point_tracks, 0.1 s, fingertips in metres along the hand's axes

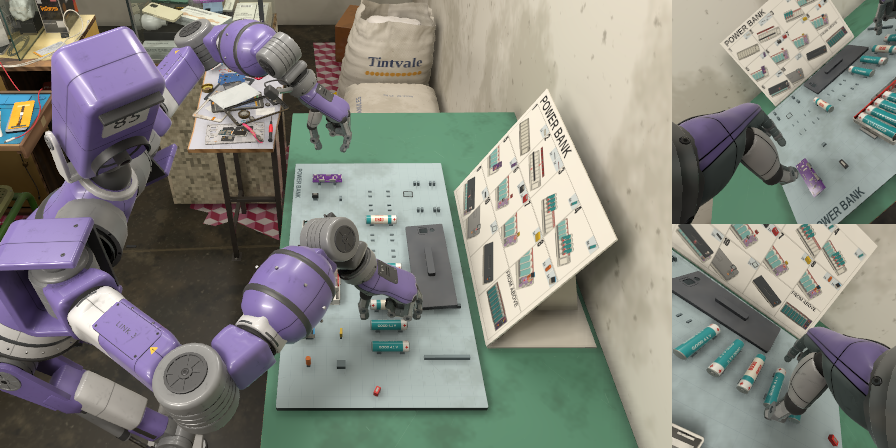R 96 156 1101, 1 74 68, 100 0 -1, 51, tips 15 2 124, 15 92 126, 6 44 75, -10 41 66. L -12 -168 1357, 1 74 68, -98 -11 14, 23, tips 15 -20 125, 15 -73 126, 6 -44 74, -10 -40 67. Base. Camera 911, -1 -73 -68
0: (393.8, 265.0, 1.020)
1: (369.6, 312.6, 1.101)
2: (410.4, 312.6, 1.101)
3 thumb: (0.015, 0.002, 0.124)
4 index: (0.015, 0.092, 0.126)
5 middle: (0.006, 0.044, 0.075)
6 ring: (-0.010, 0.041, 0.066)
10: (328.6, 96.1, 1.275)
11: (319.8, 143.8, 1.360)
12: (339.5, 145.7, 1.354)
13 thumb: (0.015, -0.020, 0.125)
14 index: (0.015, -0.073, 0.126)
15 middle: (0.006, -0.044, 0.074)
16 ring: (-0.010, -0.040, 0.067)
base: (0.000, 0.000, 0.000)

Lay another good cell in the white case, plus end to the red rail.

0: (393.5, 266.5, 1.020)
1: (369.3, 313.9, 1.102)
2: (410.1, 313.7, 1.101)
3 thumb: (0.015, 0.002, 0.125)
10: (328.6, 96.1, 1.275)
11: (319.8, 143.8, 1.360)
12: (339.6, 145.7, 1.354)
13 thumb: (0.015, -0.021, 0.125)
14 index: (0.014, -0.073, 0.125)
15 middle: (0.006, -0.044, 0.075)
16 ring: (-0.010, -0.040, 0.066)
